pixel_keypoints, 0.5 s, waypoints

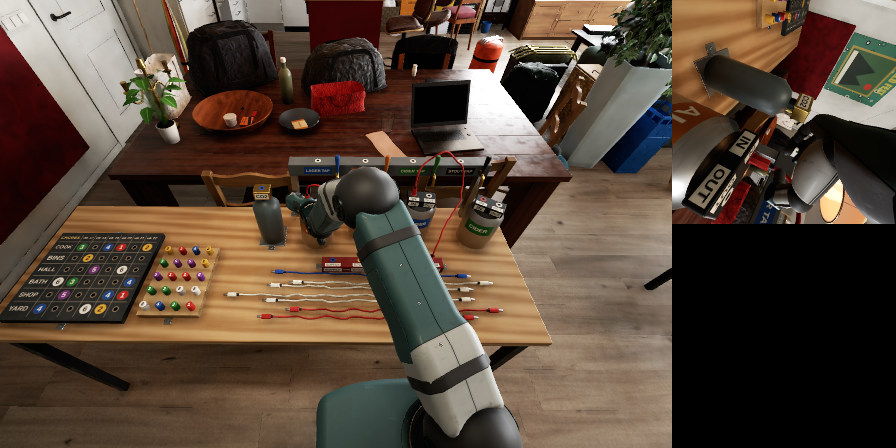R -101 -93 1009, 24 -41 88, -96 -22 16, 14, tips 17 27 106, 17 68 108, 7 44 74. Base. Camera 949, 0 -65 -76

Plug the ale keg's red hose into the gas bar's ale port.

R477511347492515378482505379t500500500i500500500m500500499 B500500500
